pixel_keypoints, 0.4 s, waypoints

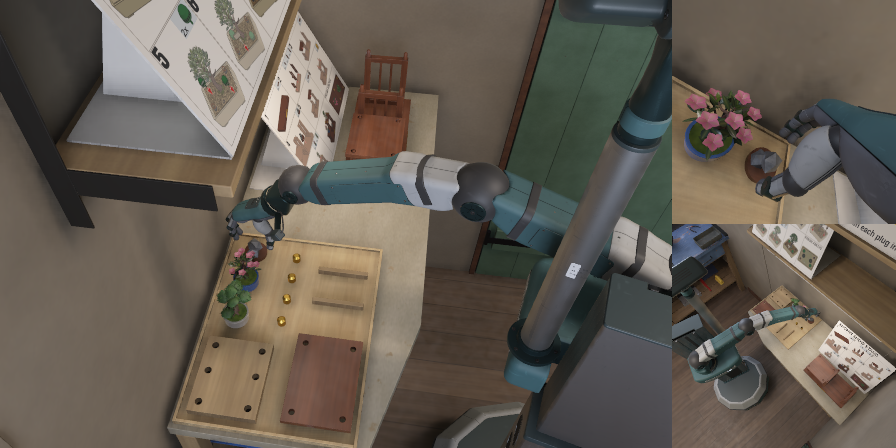R -183 33 1375, 0 64 77, -92 -29 25, 66, tips 15 6 125, 21 87 125, 4 87 125. Base. Camera 2010, 0 -63 -77

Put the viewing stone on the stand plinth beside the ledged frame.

R413488527434547526403531524t500500500i500500500m500500500 B500500500
